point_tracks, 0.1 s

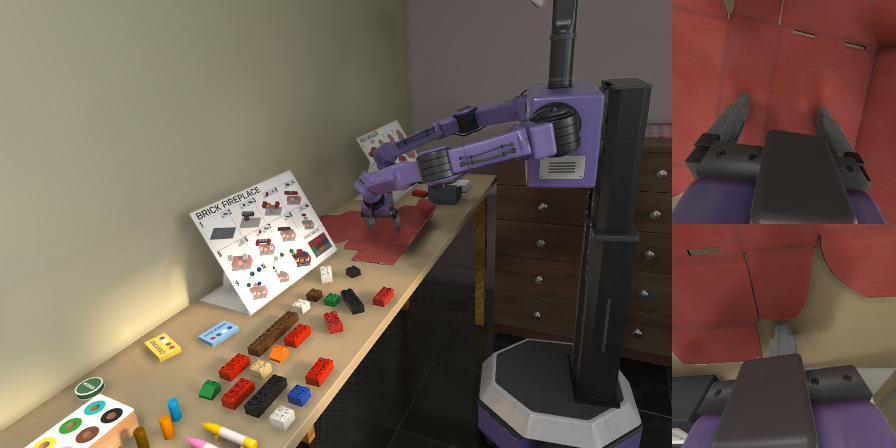R 209 -68 1839, 11 93 35, -94 -2 34, 0. L 167 5 1637, 30 62 73, 90 7 -43, 94. Base. Camera 624, -10 -93 -36
0: (386.1, 176.3, 1.797)
1: (390.6, 205.7, 1.836)
2: (385.7, 205.7, 1.843)
10: (374.5, 202.3, 1.550)
11: (398.3, 225.7, 1.613)
12: (367.7, 223.4, 1.662)
base: (0.000, 0.000, 0.000)

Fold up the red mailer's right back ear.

0: (385.5, 177.3, 1.796)
1: (390.1, 206.7, 1.835)
2: (385.1, 206.6, 1.842)
10: (375.0, 205.2, 1.555)
11: (398.6, 228.5, 1.618)
12: (368.0, 226.1, 1.667)
